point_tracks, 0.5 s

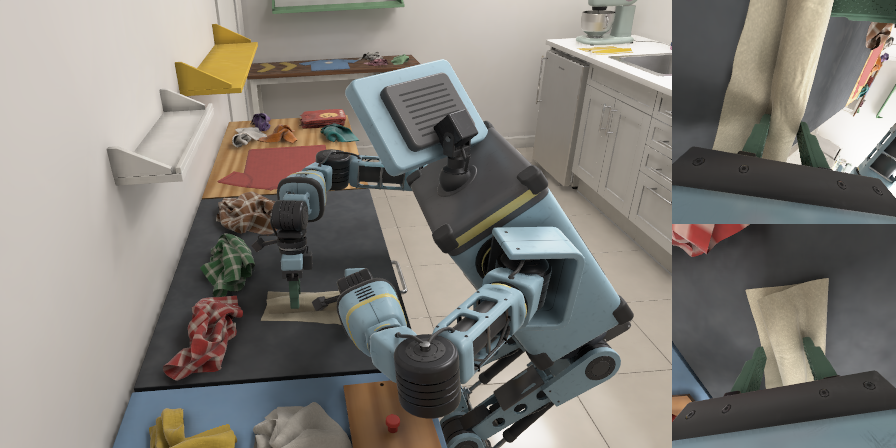R -98 178 1317, 3 95 30, -1 -30 96, 52. L 47 177 1308, 1 21 98, -5 -98 21, 38. Base. Camera 1600, -4 -88 -46
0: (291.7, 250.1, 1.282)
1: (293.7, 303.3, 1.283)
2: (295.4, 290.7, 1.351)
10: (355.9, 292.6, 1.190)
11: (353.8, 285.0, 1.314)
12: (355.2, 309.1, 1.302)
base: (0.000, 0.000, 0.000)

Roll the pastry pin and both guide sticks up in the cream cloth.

0: (291.8, 252.3, 1.282)
1: (293.8, 305.5, 1.283)
2: (295.5, 292.7, 1.352)
10: (355.9, 292.5, 1.190)
11: (353.9, 285.9, 1.313)
12: (355.1, 308.0, 1.302)
